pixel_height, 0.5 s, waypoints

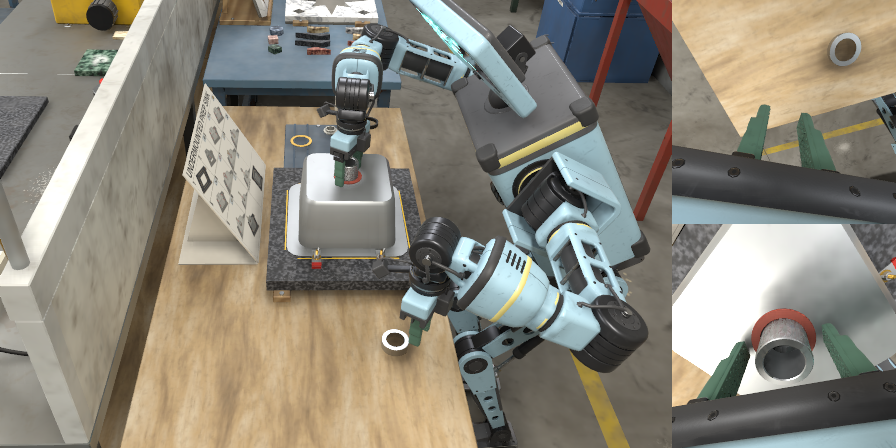R 59 883 1274, 0 100 1, 47 0 88, 80. L 181 886 780, 0 100 0, 50 0 87, 31. Base. Camera 1076, 2 63 77, 100 -3 0

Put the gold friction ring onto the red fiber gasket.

R348158231501499500500 L419330190 B500500500
